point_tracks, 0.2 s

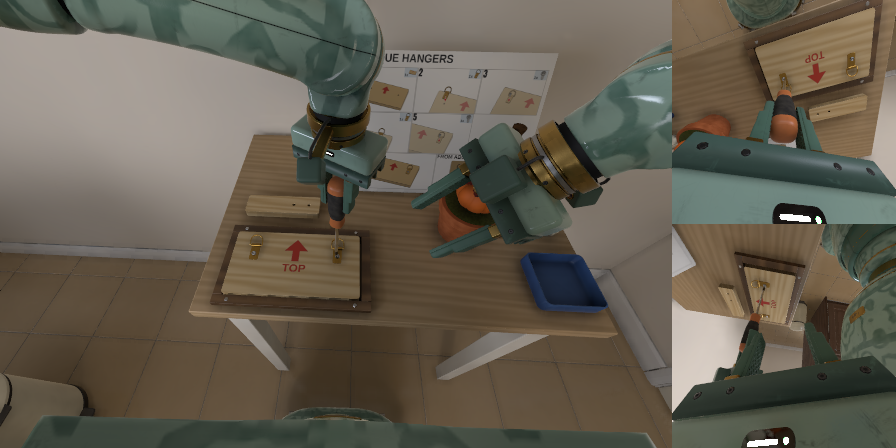R 120 2 346, -59 43 68, 24 90 -35, 56. L 3 -38 424, 0 58 81, -85 -43 31, 29. Base. Head 1 54. Camera 514, 0 -59 -80
0: (536.8, 170.6, 0.264)
1: (420.9, 197.5, 0.359)
2: (443.4, 253.2, 0.332)
10: (337.4, 130.9, 0.327)
11: (323.4, 191.8, 0.432)
12: (350.6, 204.7, 0.417)
base: (0.000, 0.000, 0.000)
head: (0.024, 0.935)

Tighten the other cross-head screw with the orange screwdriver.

0: (537.1, 170.5, 0.264)
1: (421.0, 197.4, 0.359)
2: (443.5, 253.1, 0.332)
10: (336.4, 129.5, 0.326)
11: (329.5, 196.9, 0.424)
12: (342.8, 197.5, 0.423)
